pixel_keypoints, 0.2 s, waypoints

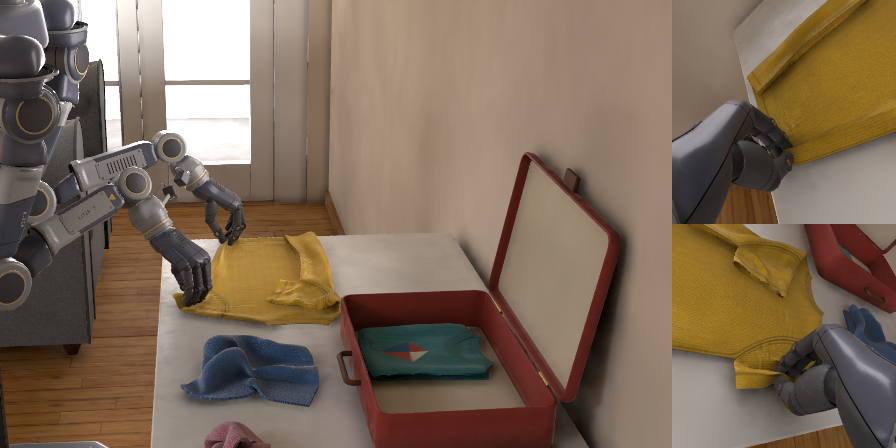R -277 137 2024, -2 93 36, 94 14 -32, 0, tips 15 46 120, 20 59 125, 4 58 124, -12 55 122, -28 57 110. L -243 33 2301, -2 94 35, -99 2 -12, 0, tips 15 -46 120, 19 -59 125, 4 -57 124, -13 -54 122, -27 -56 109. Base. Camera 858, 2 -94 -35

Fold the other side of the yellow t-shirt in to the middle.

R354520500351605500360608500t504525487i500479491m501491496r500498500l500498500 L388445501384524501393523501t504475487i501521492m500508497r500502500l500502500 B500500500
